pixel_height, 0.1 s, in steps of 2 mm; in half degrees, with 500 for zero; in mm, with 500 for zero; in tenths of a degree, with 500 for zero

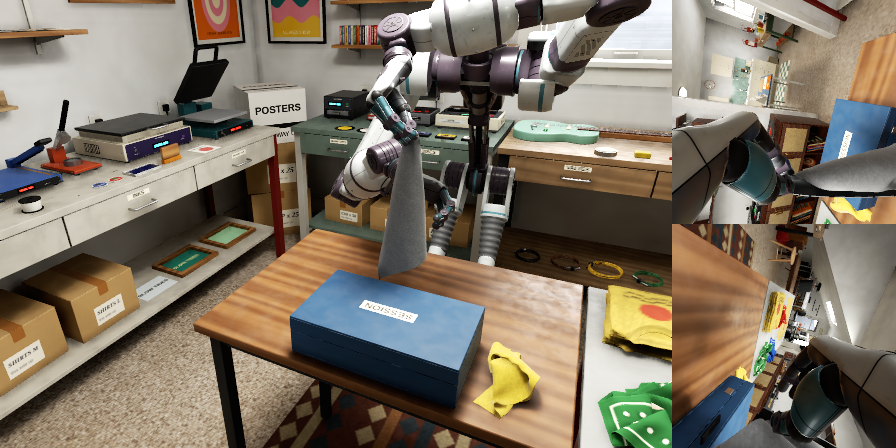R 208 459 1010, -16 35 -92, 99 0 -17, 30, tips 21 33 153, 30 83 154, 6 83 154. L 146 235 952, 46 74 -49, 74 -1 68, 0, tips 21 -48 154, 30 -63 155, 6 -62 155. Base. Camera 1456, -1 42 91, 100 2 0

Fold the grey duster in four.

R425221497500500500501t500500499i500499500m500500500 L407134611t503473490i499518493m501508496 B500500500
